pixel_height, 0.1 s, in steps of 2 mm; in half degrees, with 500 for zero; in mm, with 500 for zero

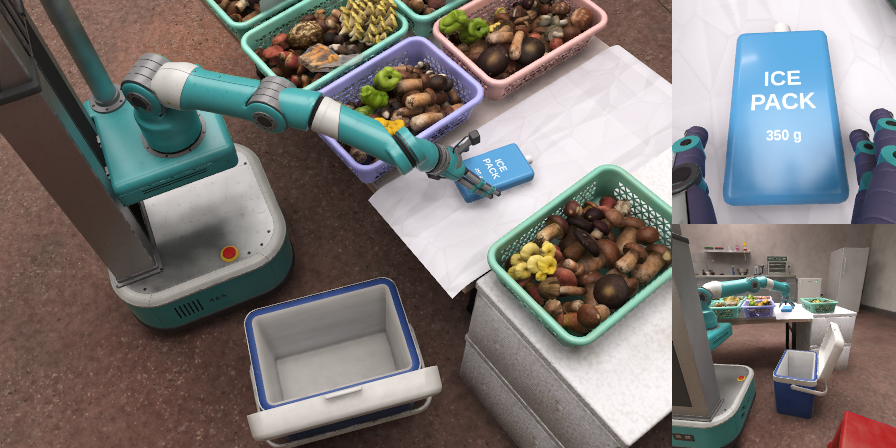R 196 1181 827, 68 68 25, 35 0 -94, 106, tips 0 -64 122, 10 66 122, -10 57 126. Camera 1773, -7 85 52, 100 8 0

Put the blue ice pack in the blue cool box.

R480171296501502495500t500500500i500497501m500506497
